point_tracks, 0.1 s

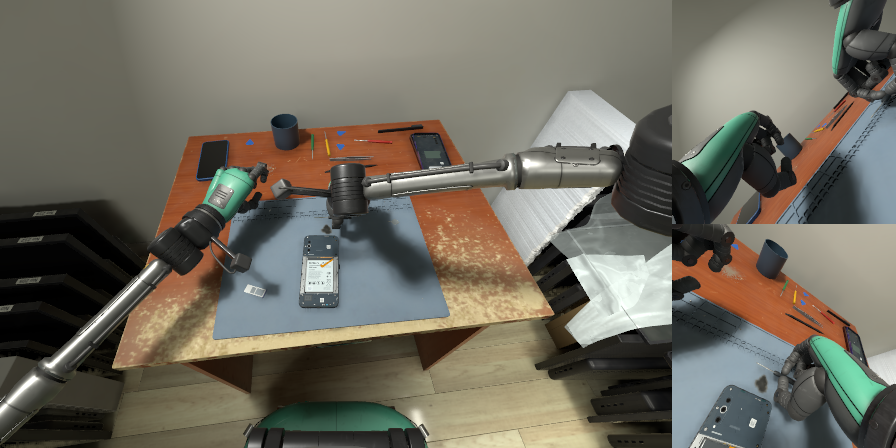R 2 -12 608, -4 61 79, 6 -79 61, 0, tips 18 36 106, 19 54 108, 7 43 68, -10 42 60, -21 40 54. L -159 -81 606, 24 -20 95, -37 89 28, 10, tips 17 -29 107, 18 -65 108, 7 -44 74, -10 -41 65, -21 -40 59. Base. Head 0 44. Camera 1259, 0 -60 -80
0: (338.7, 176.9, 0.513)
1: (335.7, 221.2, 0.602)
2: (336.2, 214.1, 0.614)
3: (0.018, 0.036, 0.106)
4: (0.019, 0.054, 0.108)
5: (0.007, 0.043, 0.068)
6: (-0.010, 0.042, 0.060)
7: (-0.021, 0.040, 0.054)
10: (228.0, 190.9, 0.493)
11: (259.5, 192.2, 0.611)
12: (263.6, 179.2, 0.602)
13: (0.017, -0.029, 0.107)
14: (0.018, -0.065, 0.108)
15: (0.007, -0.044, 0.074)
16: (-0.010, -0.041, 0.065)
17: (-0.021, -0.040, 0.059)
base: (0.000, 0.000, 0.000)
head: (0.003, 0.766)

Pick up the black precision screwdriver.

0: (338.3, 182.0, 0.523)
1: (335.8, 224.9, 0.612)
2: (336.4, 217.8, 0.624)
3: (0.018, 0.038, 0.105)
4: (0.019, 0.052, 0.107)
5: (0.007, 0.044, 0.067)
6: (-0.010, 0.042, 0.059)
7: (-0.022, 0.041, 0.054)
10: (228.0, 190.7, 0.492)
11: (259.5, 192.0, 0.611)
12: (263.6, 179.2, 0.602)
head: (0.004, 0.766)
